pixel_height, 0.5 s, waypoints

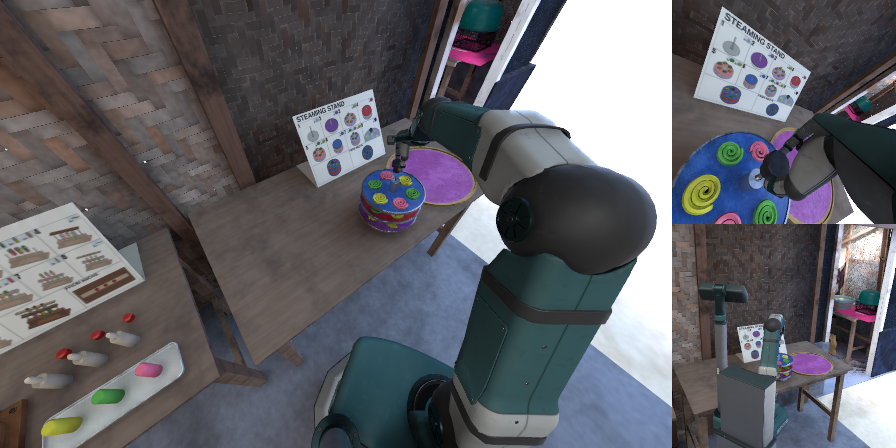R 202 450 588, 0 100 0, 1 0 100, 21, tips 15 21 124, 16 69 125, 6 45 63. Base. Head 24 53. Camera 708, 0 80 60, 100 0 0

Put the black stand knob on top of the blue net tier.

R398166242500501500485t501513498i501488497m500500500 B500500500
